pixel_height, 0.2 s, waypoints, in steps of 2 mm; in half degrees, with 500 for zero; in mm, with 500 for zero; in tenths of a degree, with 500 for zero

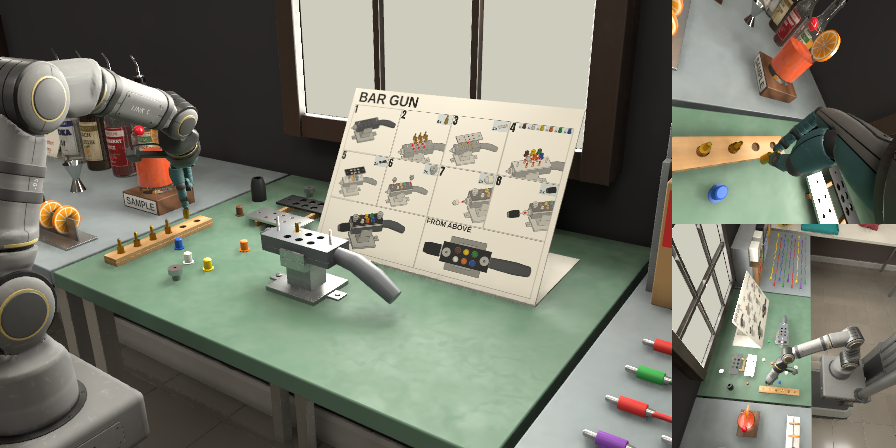R -307 431 1223, 0 100 0, -12 0 99, 0, tips 12 31 104, 14 46 106, 5 37 60. Base. Camera 1284, -2 37 93, 100 5 0

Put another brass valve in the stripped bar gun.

R197195440500500500500t500503499i500497499m500500501 B500500500
